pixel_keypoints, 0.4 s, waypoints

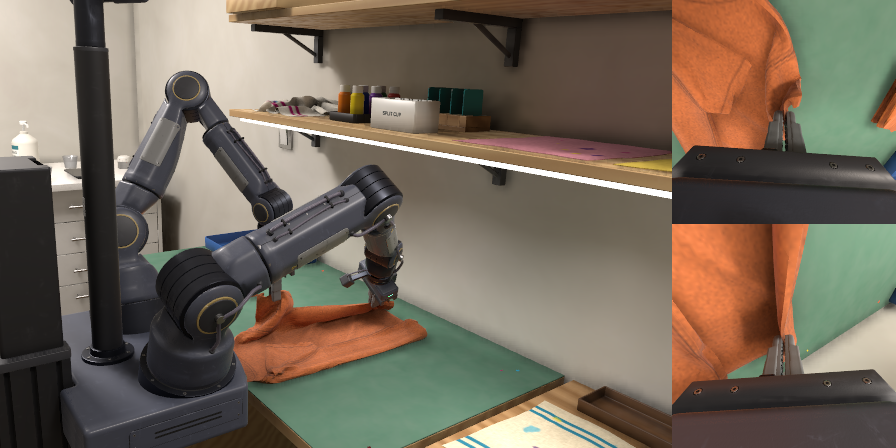R 96 196 1540, -5 62 78, -48 -70 53, 2. L -142 163 1408, -2 90 44, -55 -38 74, 3. Base. Camera 615, 4 -97 -24

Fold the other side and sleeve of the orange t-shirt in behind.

R552597482546632489542625486 L447549476444612479448618484 B500500500
